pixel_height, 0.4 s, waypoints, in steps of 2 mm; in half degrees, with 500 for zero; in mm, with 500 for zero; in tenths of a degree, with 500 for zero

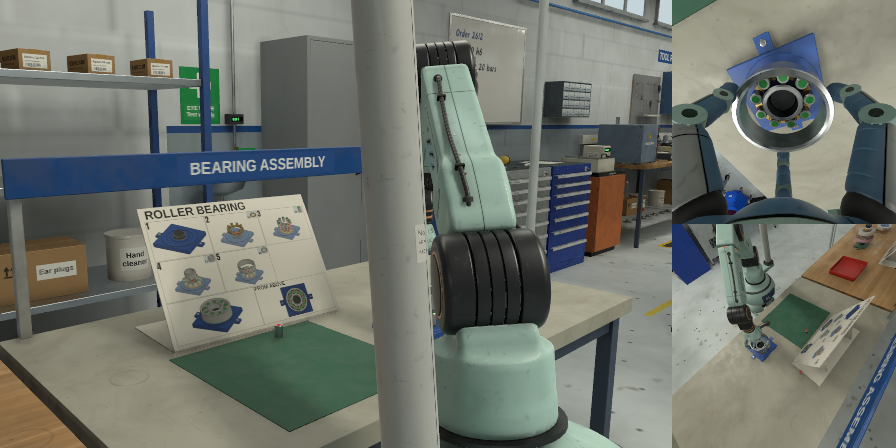R 174 361 1261, -1 100 -1, 12 1 99, 105, tips 0 -62 148, 52 29 147, -52 29 147. Base. Camera 1327, 0 17 99, 100 -1 0

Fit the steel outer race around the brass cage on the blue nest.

R416292480501500499485t500521500i469483496m531483495
